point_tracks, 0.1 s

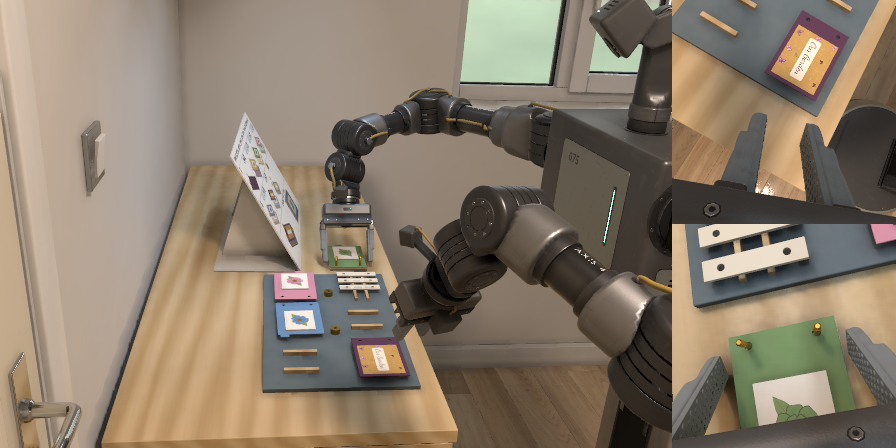R 27 75 1550, 3 98 -21, -99 0 -11, 92. L 110 154 995, -26 56 79, 91 -12 39, 28. Base. Camera 1483, 4 -93 -37
0: (345.0, 204.9, 1.575)
1: (370.9, 255.7, 1.556)
2: (322.2, 256.2, 1.544)
10: (441.2, 288.5, 0.901)
11: (424.0, 325.2, 1.004)
12: (395.8, 331.1, 0.986)
base: (0.000, 0.000, 0.000)

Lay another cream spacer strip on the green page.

0: (345.1, 202.7, 1.573)
1: (370.9, 253.6, 1.554)
2: (322.2, 254.0, 1.542)
10: (441.2, 288.5, 0.901)
11: (424.0, 325.3, 1.004)
12: (395.7, 331.2, 0.986)
